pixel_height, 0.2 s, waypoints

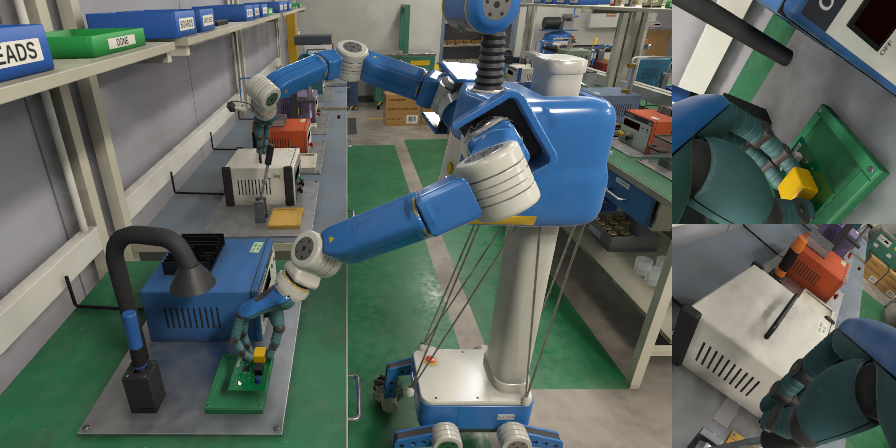R -239 415 1376, -14 99 0, 2 0 100, 0, tips 15 41 124, 22 51 126, 4 49 125. L -154 593 675, -4 97 -25, 100 4 -2, 19, tips 15 -29 124, 22 -63 125, 4 -64 125. Base. Camera 655, -1 44 90, 100 2 0

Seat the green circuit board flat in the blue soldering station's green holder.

R260149240t500503499i500497499m500500500 L254352055500500500485t501488496i500507498m500504498 B500500500
